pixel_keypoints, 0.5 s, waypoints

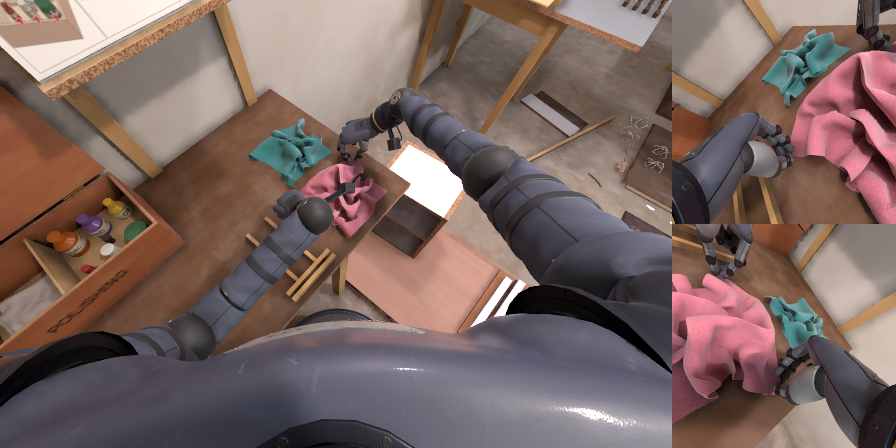R 47 -201 827, -5 41 91, -100 -8 -2, 9, tips 14 33 125, 23 56 125, 6 56 125, -10 40 66, -22 39 59. L -97 -21 746, -1 40 92, 62 72 -31, 0, tips 15 -40 124, 24 -54 125, 7 -54 125, -10 -41 62, -21 -40 56. Base. Head -6 66. Camera 692, 0 -41 -91

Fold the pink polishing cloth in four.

R519348470518394474512394474t500503499i500500500m500500500r500500500l500500500 L459445472468486475461475478t500503500i500498500m500498500r500501503l500501503 B500500500
